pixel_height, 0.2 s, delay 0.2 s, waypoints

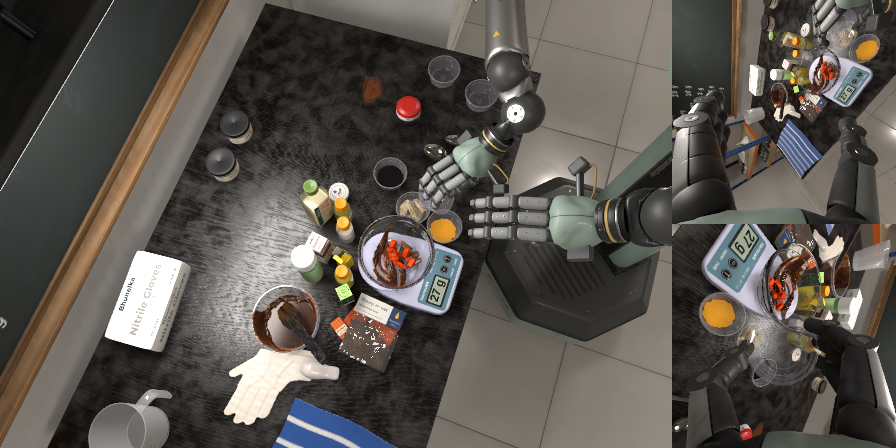R 123 1047 401, -58 71 -38, -68 -69 -25, 67, tips 0 -45 145, 23 31 146, 0 40 147, -23 35 146. L 193 816 248, -74 66 15, 66 75 -3, 126, tips 0 76 145, 23 -74 147, 0 -74 147, -23 -74 147. Camera 1238, -9 95 31, 100 9 0

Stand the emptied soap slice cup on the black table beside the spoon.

R456178176466549470486t500508499i500501499m500490499r500495499 L505229422t500500500
